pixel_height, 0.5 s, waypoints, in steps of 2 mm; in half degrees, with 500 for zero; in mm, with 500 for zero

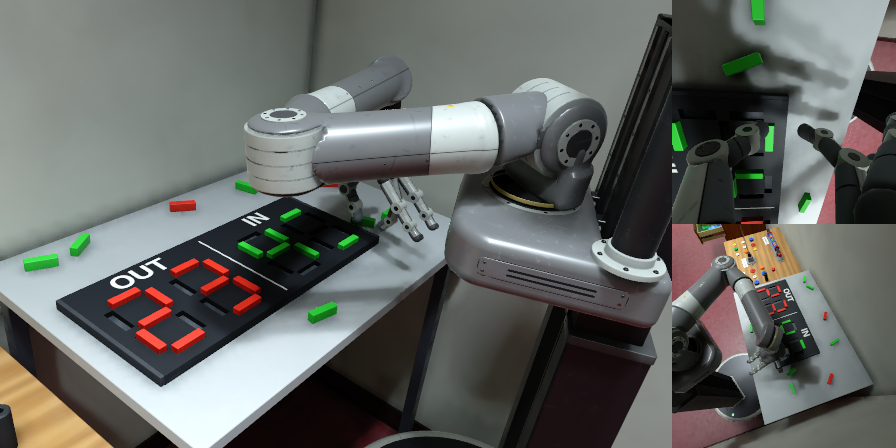R 137 564 1079, 5 100 -4, 82 -7 -57, 38, tips 0 -32 176, 30 125 157, 0 28 178, -30 122 159. Camera 1439, 5 48 88, 99 -11 0

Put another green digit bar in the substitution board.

R391195430501495501499t500501499i500499500m500500500r500503497
